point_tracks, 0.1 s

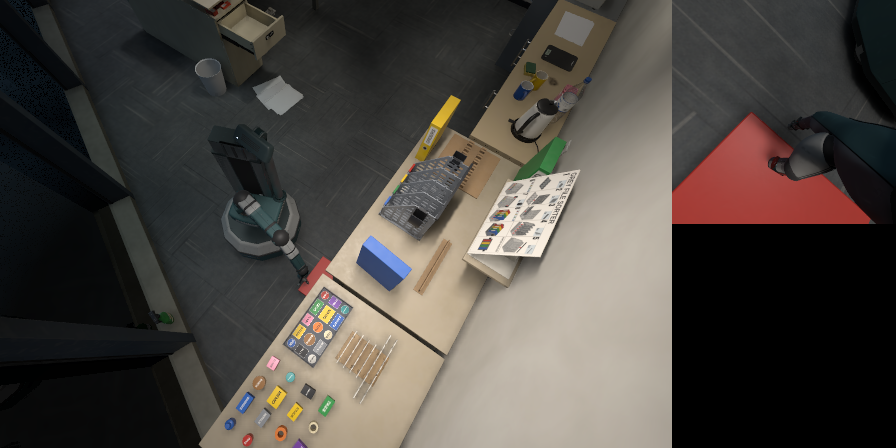R -201 414 2202, 49 63 60, -65 -19 74, 74, tips 21 43 124, 24 121 117, 4 141 112. Base. Camera 2286, 3 -36 -93
0: (297.4, 272.0, 2.130)
1: (310.7, 283.3, 2.167)
2: (303.1, 279.0, 2.236)
3: (0.021, 0.043, 0.124)
4: (0.024, 0.121, 0.117)
5: (0.004, 0.141, 0.112)
base: (0.000, 0.000, 0.000)

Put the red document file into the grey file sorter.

0: (296.3, 270.5, 2.130)
1: (310.5, 282.1, 2.151)
2: (303.3, 278.7, 2.229)
3: (0.022, 0.042, 0.124)
4: (0.024, 0.128, 0.112)
5: (0.004, 0.142, 0.112)
